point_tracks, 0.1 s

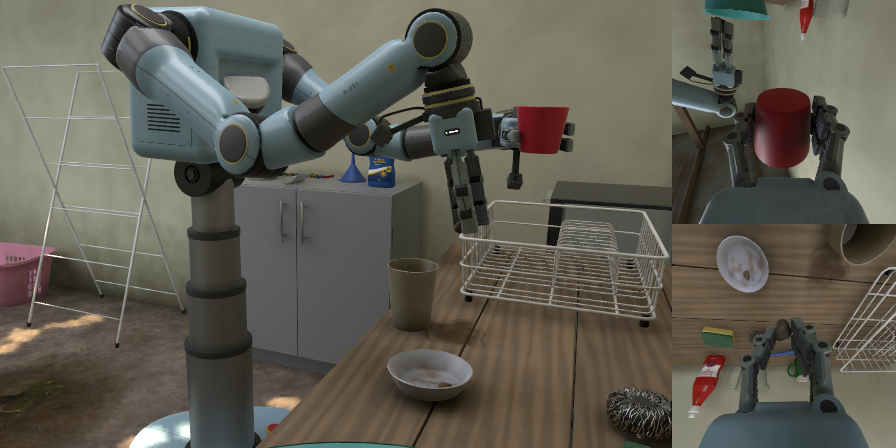R 172 -1 707, 21 96 19, 28 -25 93, 20. L 331 -139 887, -6 22 -97, 100 2 -6, 68. Camera 348, 0 -98 -21
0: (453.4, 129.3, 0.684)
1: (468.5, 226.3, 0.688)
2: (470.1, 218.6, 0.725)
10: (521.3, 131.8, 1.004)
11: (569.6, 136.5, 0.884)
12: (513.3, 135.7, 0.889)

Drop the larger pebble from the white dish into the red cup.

0: (466.3, 97.1, 0.702)
1: (488.7, 190.0, 0.706)
2: (487.3, 184.7, 0.742)
10: (521.2, 131.8, 1.004)
11: (568.7, 136.4, 0.885)
12: (514.0, 135.6, 0.889)
